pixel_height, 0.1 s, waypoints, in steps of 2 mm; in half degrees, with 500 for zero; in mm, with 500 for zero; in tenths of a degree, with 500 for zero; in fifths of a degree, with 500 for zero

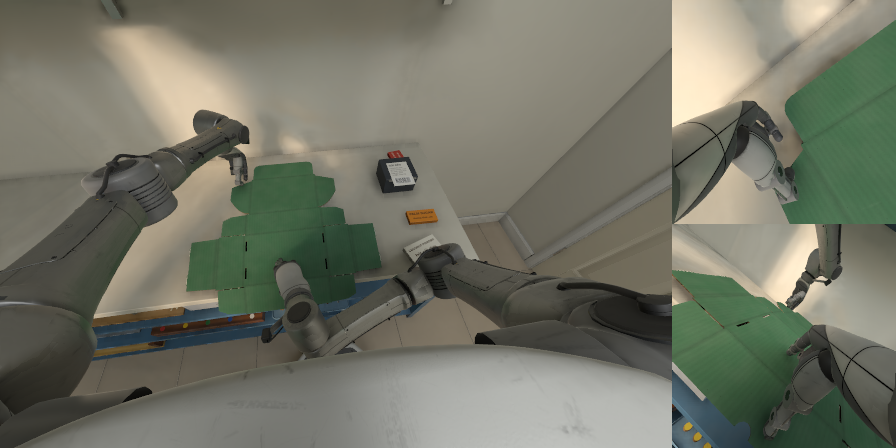R -141 661 246, -13 94 31, -37 -33 87, 75, tips 9 -12 132, 16 112 134, 6 48 80, -11 43 71. L -338 637 610, 7 88 -47, 12 -47 -87, 29, tips 15 -19 122, 16 -82 124, 6 -47 80, -11 -44 72. Base. Head -8 56. Camera 1479, 0 83 56, 100 0 0

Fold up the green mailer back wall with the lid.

R287279406501500500498t500503501i500501499m500500500r500500500 L244183417501500501501t500500501i500500499m500500499r500500500 B501500500 E500499
